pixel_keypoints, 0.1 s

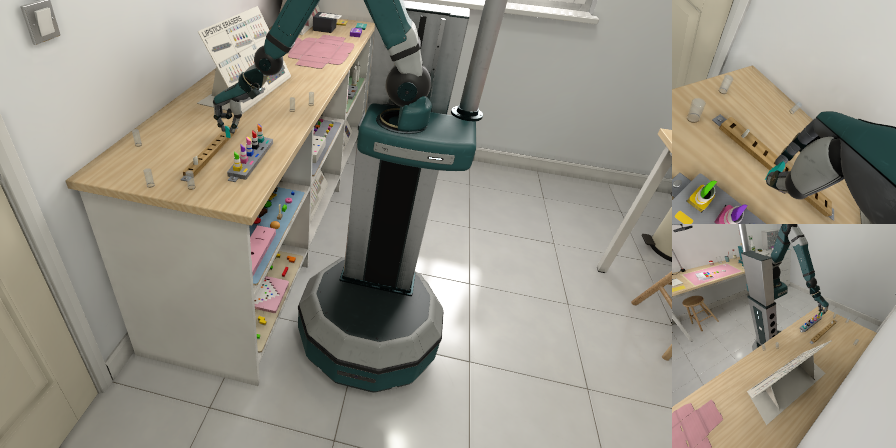R -311 -277 1308, -10 81 58, -97 -21 12, 2, tips 15 35 124, 16 60 125, 7 44 69. Base. Camera 1526, 6 -78 -62

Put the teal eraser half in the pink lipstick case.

R404302500407363500402362500t500503499i501497499m500500501
